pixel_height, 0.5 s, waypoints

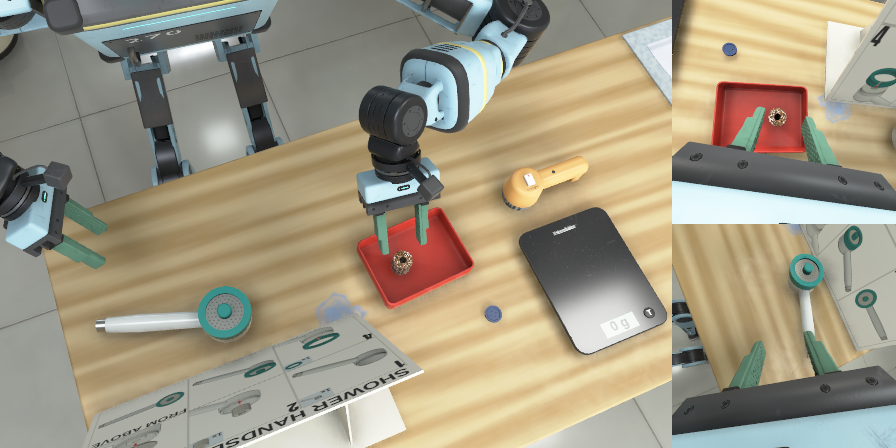R -308 858 336, 55 82 -16, 17 -29 -94, 52. L 138 903 366, 15 83 -54, -96 0 -28, 50. Base. Camera 997, 4 92 40, 100 -4 0

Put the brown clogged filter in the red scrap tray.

R095242139499501500500 L371194146500500500500 B500500500
